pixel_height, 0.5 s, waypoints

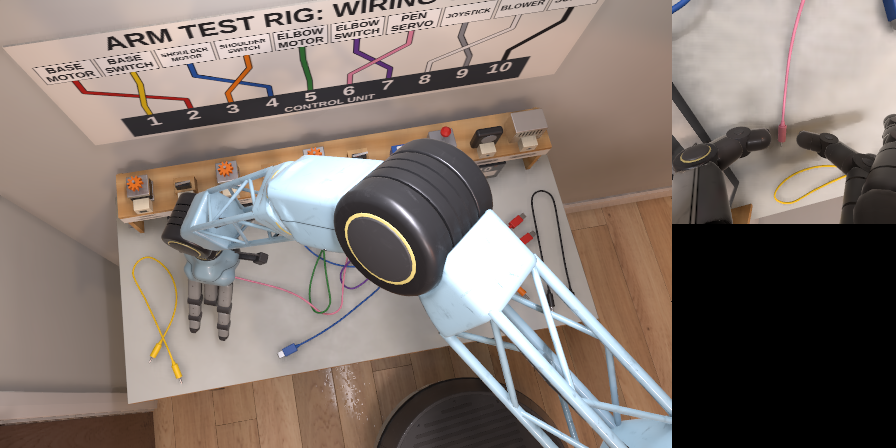R -222 1114 241, -1 100 -6, -18 -6 -98, 30, tips 0 -28 158, 30 124 157, 0 26 160, -30 120 161. Base. Camera 1157, 0 96 30, 100 0 0

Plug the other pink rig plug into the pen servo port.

R223274015500500500490t500505500i500499501m500494500r500505495 B500500500
